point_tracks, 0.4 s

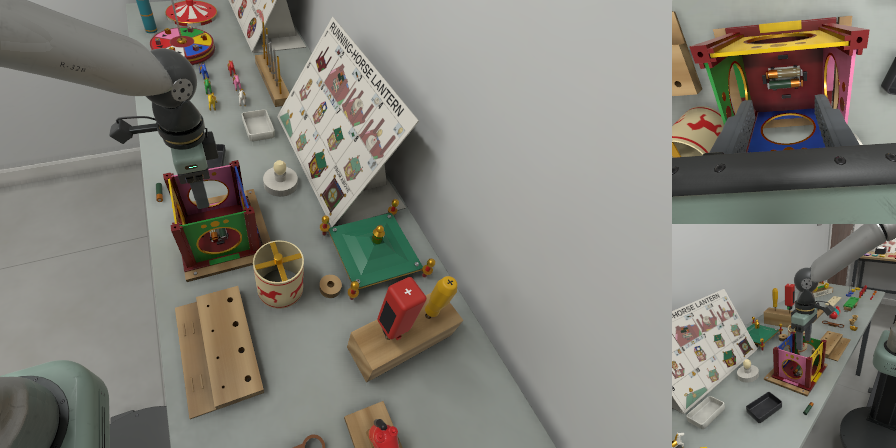R -253 -66 705, -8 61 79, -35 -76 55, 58. Base. Camera 684, 8 -61 -79
0: (183.6, 136.4, 0.611)
1: (201.8, 202.9, 0.684)
2: (195.4, 173.4, 0.727)
base: (0.000, 0.000, 0.000)

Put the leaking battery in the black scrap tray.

0: (194.1, 169.7, 0.670)
1: (209.8, 227.7, 0.742)
2: (203.5, 199.0, 0.786)
